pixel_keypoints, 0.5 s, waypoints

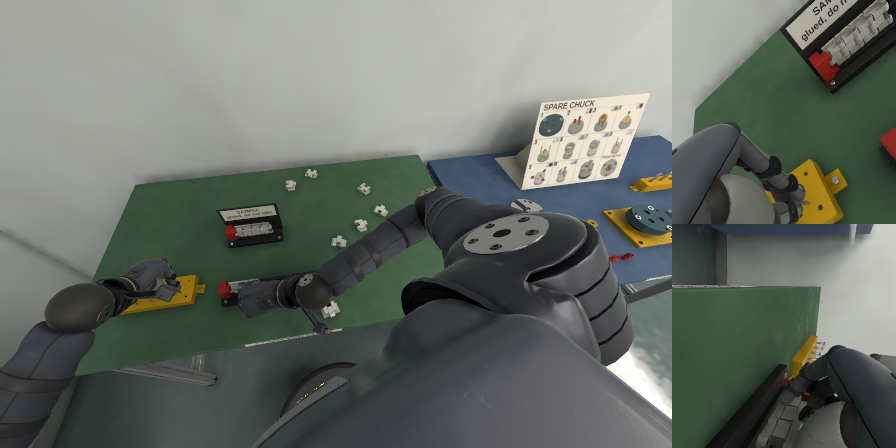R -209 174 637, -44 -12 89, -82 46 -34, 26, tips 16 18 124, 15 74 126, 7 44 74, -10 40 66, -22 39 60. L -391 153 589, -5 58 81, 16 81 -57, 0, tips 15 -39 125, 24 -49 125, 7 -54 126, -10 -41 59, -21 -41 53. Base. Head -39 54. Camera 650, 0 -59 -80

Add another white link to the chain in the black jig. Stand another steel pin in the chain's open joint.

R435627472432591475417602478t496501501i500500500m499500500r500500499l501500499 L305558494335598495336586495t501493498i499501500m500504498r500500500l500500500 B500500500 E501500
